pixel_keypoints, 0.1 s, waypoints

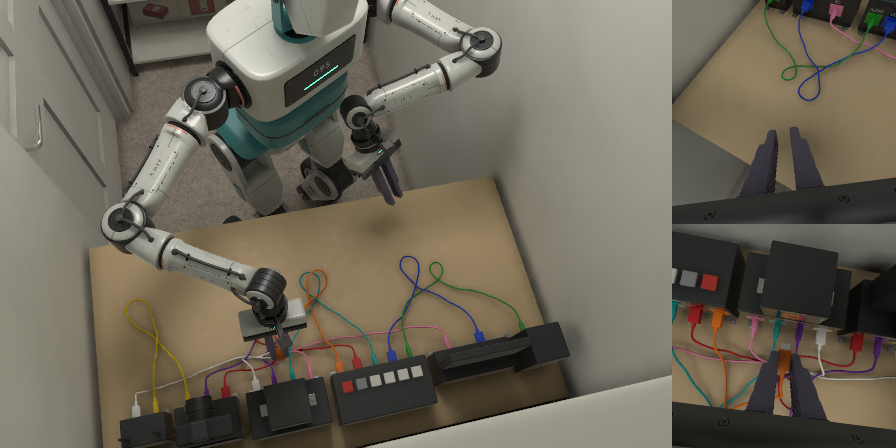R -124 280 1298, 2 62 78, -97 21 -14, 16. L 141 -68 1453, 38 67 63, -68 67 -31, 18. Base. Camera 2255, 5 -37 -93

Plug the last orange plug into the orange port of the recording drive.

R438664497448702495439705497 L540403500551465500561450500 B500500500
